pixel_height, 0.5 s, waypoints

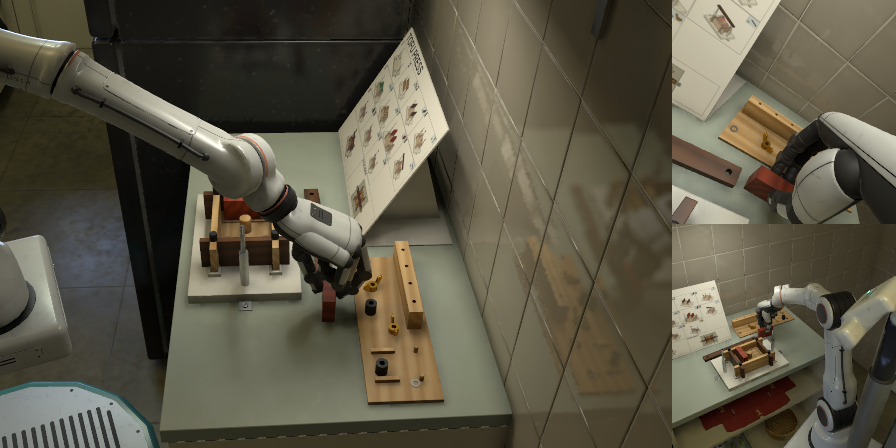R 20 893 952, 2 100 0, 100 -2 -2, 17, tips 21 47 176, 34 84 178, 9 85 177, -14 58 82, -30 59 75. Base. Camera 950, 2 62 78, 100 -3 0

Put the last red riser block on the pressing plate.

R315255102499527497485t501515496i499492497m499493497r500502497l500501498 B500500500
